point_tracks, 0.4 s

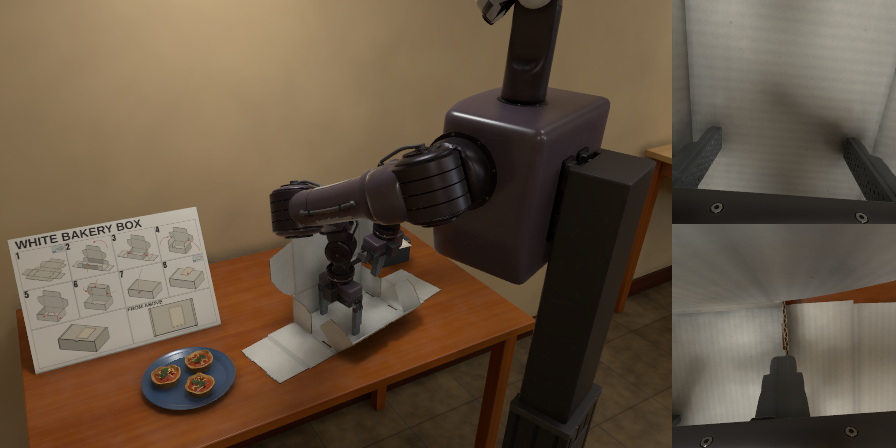R 106 124 1530, -15 82 56, 72 -30 63, 0. L 9 241 1451, -1 89 45, 69 34 -64, 105. Base. Camera 876, 2 -90 -44
0: (383.6, 233.3, 1.464)
1: (372.3, 271.0, 1.524)
2: (377.3, 268.4, 1.537)
10: (339.3, 278.2, 1.397)
11: (356.1, 329.9, 1.411)
12: (321.7, 308.0, 1.491)
base: (0.000, 0.000, 0.000)

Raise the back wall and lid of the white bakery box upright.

0: (382.6, 236.0, 1.471)
1: (371.5, 273.6, 1.531)
2: (376.6, 271.0, 1.544)
10: (339.1, 282.9, 1.399)
11: (356.3, 334.3, 1.413)
12: (321.5, 312.5, 1.493)
